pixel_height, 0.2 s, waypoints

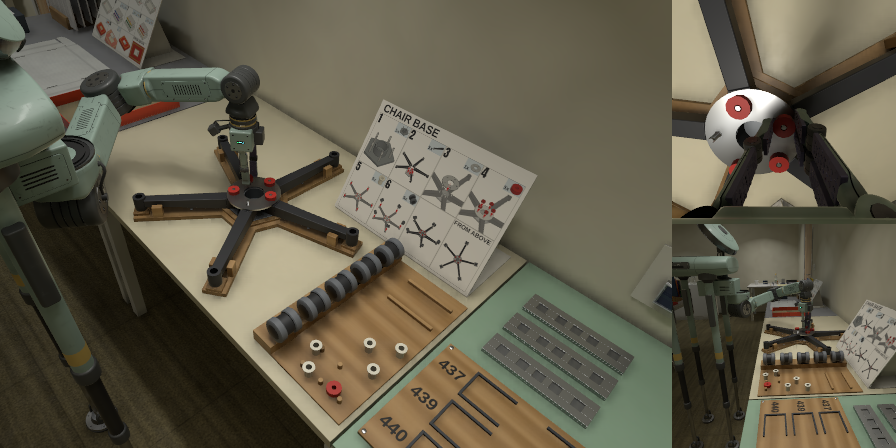R -186 747 1037, 0 100 0, 5 0 100, 26. Base. Camera 828, 4 66 75, 100 -6 0

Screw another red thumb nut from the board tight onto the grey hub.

R246173083500406500507 B500500500
